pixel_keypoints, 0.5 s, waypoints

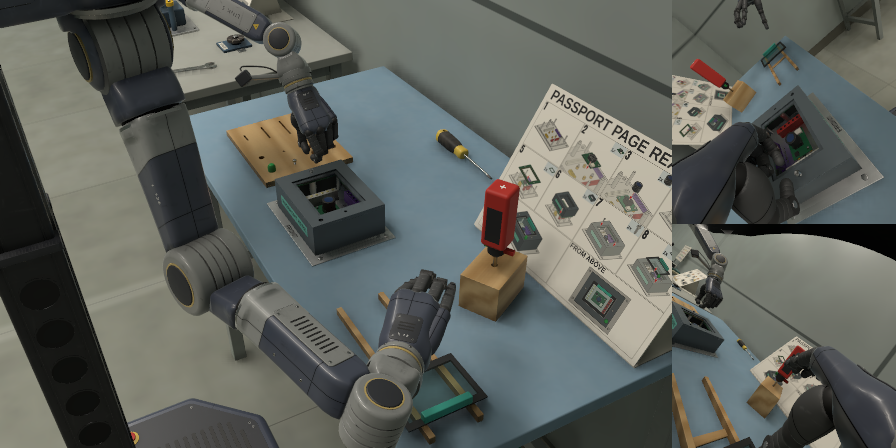R 106 137 979, 26 22 94, 21 -96 16, 96, tips 15 -12 123, 21 106 124, 4 106 125, -13 107 122, -28 104 102. L -49 -133 1451, 9 79 60, -46 -51 73, 8, tips 18 -31 106, 18 -64 107, 7 -44 74, -10 -41 66, -21 -40 59. Base. Camera 845, -6 -81 -59

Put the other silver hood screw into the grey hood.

R559634500t500500500 L452311587452381581465386585t500500500i500500500m500501500r500500500l500500500 B500500500
